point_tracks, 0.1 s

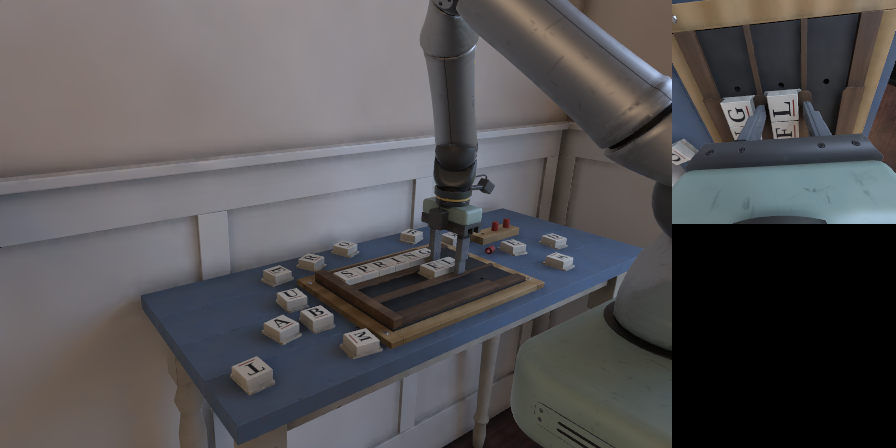R 220 75 987, -1 95 31, 58 26 -77, 54. Base. Camera 1212, 1 -95 -31
0: (451.1, 202.3, 0.950)
1: (432.5, 255.0, 1.016)
2: (460.5, 266.9, 0.958)
base: (0.000, 0.000, 0.000)

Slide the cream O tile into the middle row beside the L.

0: (451.3, 200.5, 0.949)
1: (432.6, 253.3, 1.015)
2: (460.6, 265.2, 0.957)
